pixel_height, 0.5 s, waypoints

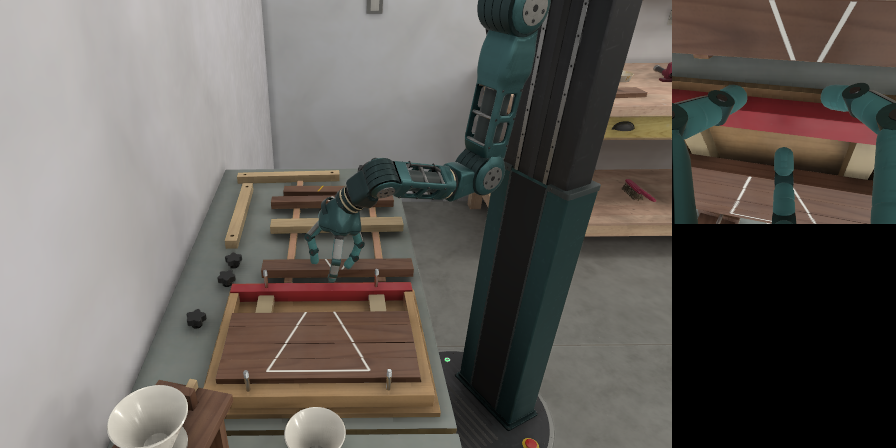R -13 662 918, -16 98 -10, 87 10 -49, 68, tips 0 -43 153, 37 21 152, -36 21 152. Base. Camera 739, 0 52 86, 100 1 0

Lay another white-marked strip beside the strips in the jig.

R335255063521501476501t500500500i500500500m500500500 B500500500
